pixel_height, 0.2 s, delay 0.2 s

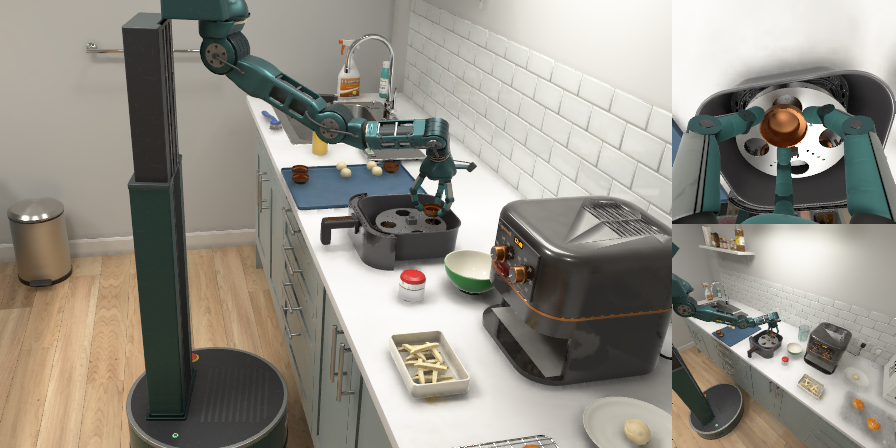R 304 773 1710, -1 100 1, -44 0 -90, 50, tips 0 -33 152, 28 16 152, -29 17 152. Base. Camera 878, 2 44 90, 100 -5 0

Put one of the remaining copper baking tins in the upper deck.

R434210096499500499485t500512496i485491494m515491494 B500500500
